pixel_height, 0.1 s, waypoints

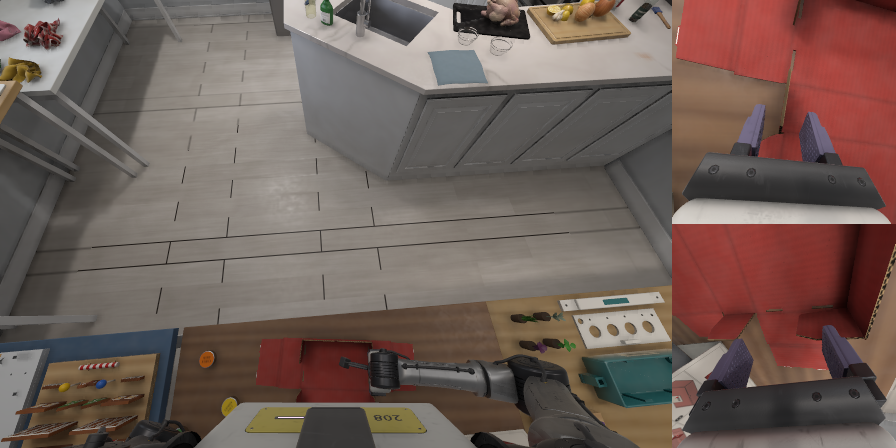R 122 827 -177, 0 97 -23, 2 23 97, 86. L -121 869 -308, 1 80 60, 100 0 -2, 45. Base. Head 0 69. Camera 923, 0 93 36, 100 0 0

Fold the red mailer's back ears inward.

R374371095499500500501 L297416049499500500455 B500500500 E505497
